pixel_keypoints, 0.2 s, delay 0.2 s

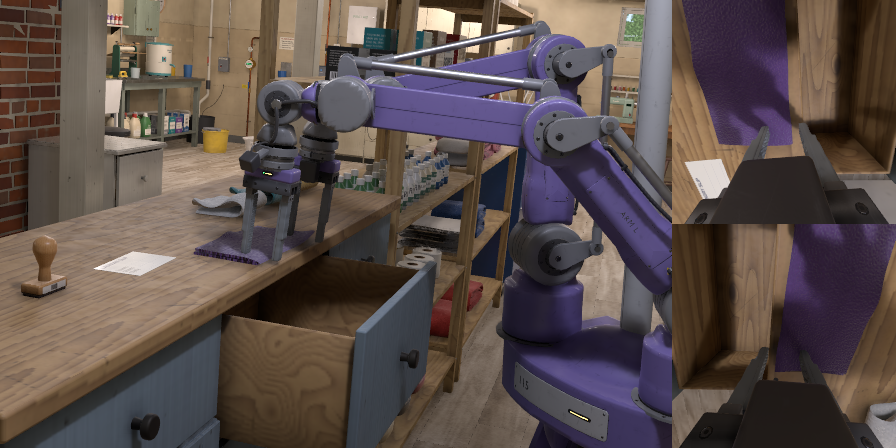R -56 15 1591, -16 96 23, -94 -22 27, 45. L -120 41 1422, -15 96 22, 94 22 -28, 43. Camera 1381, 8 -98 -20

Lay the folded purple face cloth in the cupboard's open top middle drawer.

R500429493491530499462508496 L464445491454558497423535494
